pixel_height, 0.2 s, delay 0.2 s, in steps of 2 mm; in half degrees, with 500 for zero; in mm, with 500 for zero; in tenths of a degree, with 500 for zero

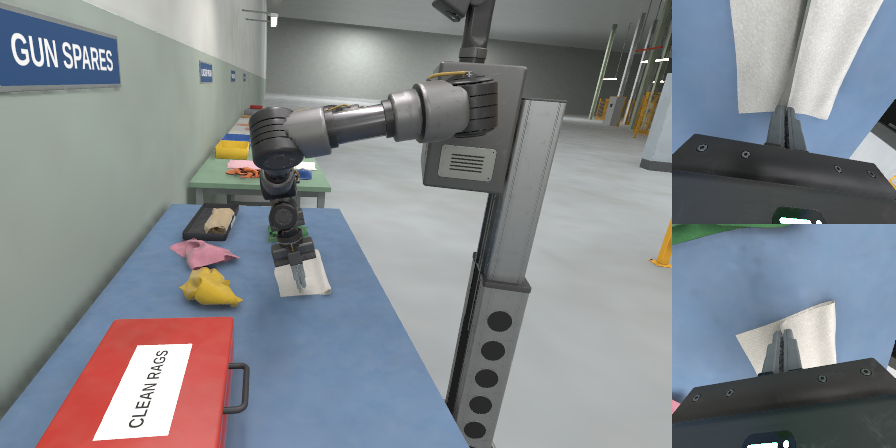R -106 518 1287, 25 97 4, 95 -25 16, 2. L -57 518 1022, 25 97 4, 95 -25 15, 2. Base. Camera 1351, 2 32 95, 100 -7 0

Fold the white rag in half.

R288247412501500500498 L296285412499500500498 B500500500
